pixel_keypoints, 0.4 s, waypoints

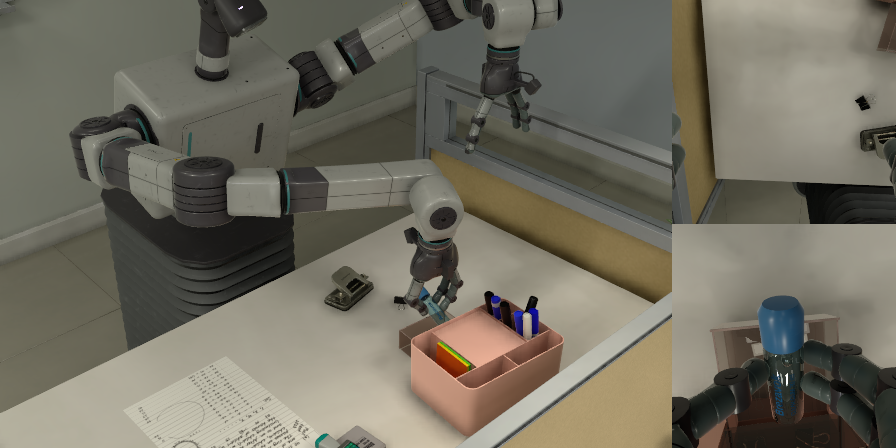R 175 147 1598, 4 76 65, 83 -38 40, 19, tips 0 -18 144, 12 19 146, -12 18 146. L 308 -172 1673, 2 86 51, -76 35 -55, 126, tips 0 75 145, 12 -74 147, -12 -74 147. Camera 1797, -2 -86 -51

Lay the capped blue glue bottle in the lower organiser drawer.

R598564505590639507601631503t500513495i500489496m500489496 L663277500633382500683349500
